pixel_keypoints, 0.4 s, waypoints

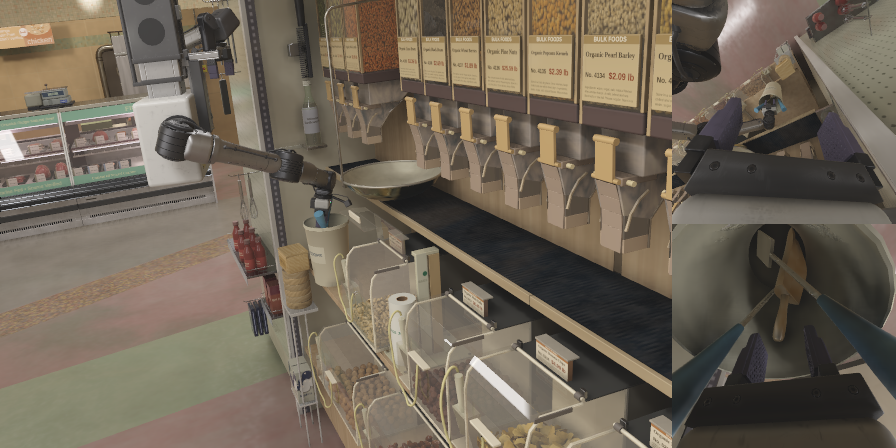R -56 -6 2395, -8 94 33, -11 32 -94, 47. L -444 -586 2393, 10 94 32, 41 -33 85, 94. Base. Camera 995, -10 -94 -32

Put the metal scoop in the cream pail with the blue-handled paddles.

R485420488 L381228500 B500500500
